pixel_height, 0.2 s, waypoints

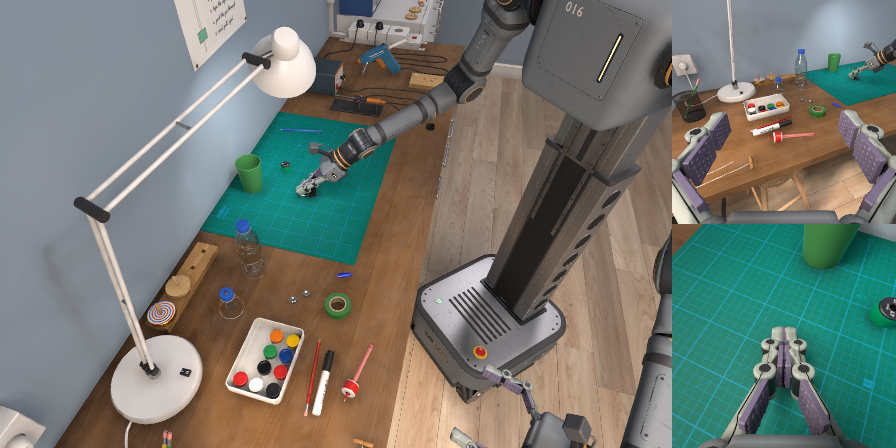R -114 857 895, -75 65 -9, -12 0 99, 0. L 191 661 223, -80 7 59, 59 4 80, 106. Camera 886, -1 75 66, 100 2 0

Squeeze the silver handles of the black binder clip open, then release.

R303185041499502497500 L467398225500500500500
